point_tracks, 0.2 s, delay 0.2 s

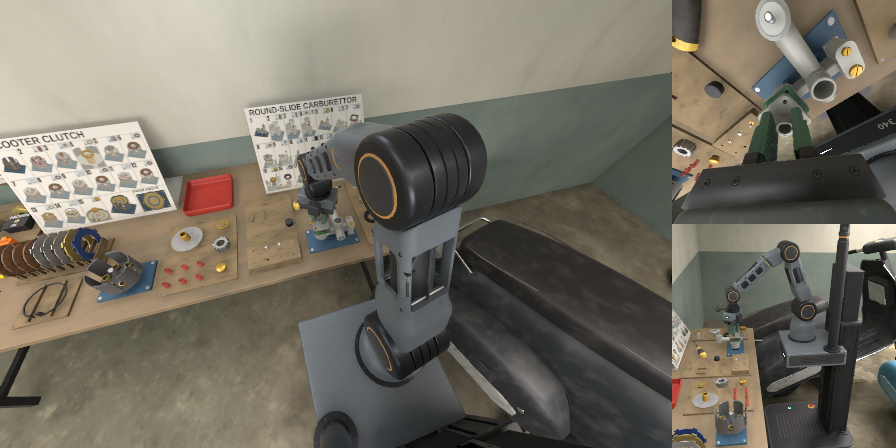R -48 -24 687, 0 59 80, 96 22 -16, 20. Base. Head -17 54. Camera 650, 0 -59 -80
0: (316.7, 185.9, 0.591)
1: (312.7, 213.6, 0.690)
2: (325.5, 216.4, 0.684)
base: (0.000, 0.000, 0.000)
head: (-0.295, 0.935)

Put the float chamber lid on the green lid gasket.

0: (317.4, 187.8, 0.595)
1: (315.4, 215.4, 0.694)
2: (324.2, 217.4, 0.689)
